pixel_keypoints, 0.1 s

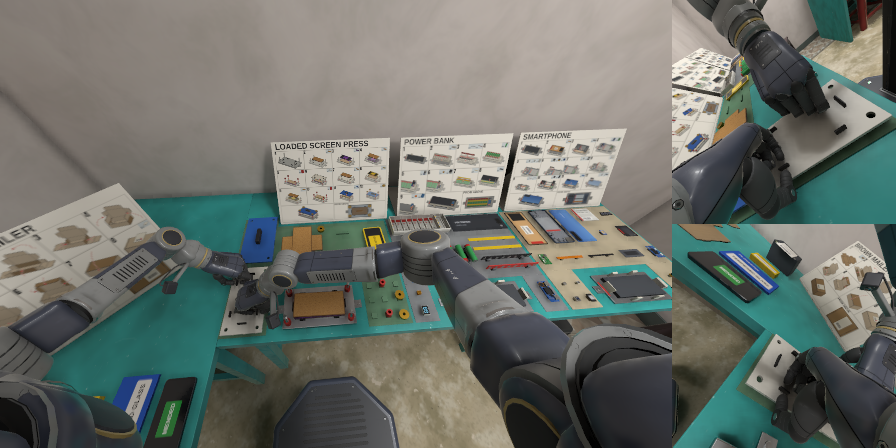R -226 256 648, -1 66 75, -100 6 -6, 7, tips 17 31 106, 18 63 107, 7 44 74, -10 40 66, -21 39 59. L -307 188 707, 0 65 76, -100 7 -5, 7, tips 18 -31 106, 18 -62 107, 6 -43 74, -10 -40 66, -21 -39 59. Base. Camera 666, 0 -65 -76

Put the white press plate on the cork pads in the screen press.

R409604501425630500419631501t500505500i500496500m500500501r500500500l500500501 L388559502400588502406588501t500495500i500504501m500500500r500500501l500500500
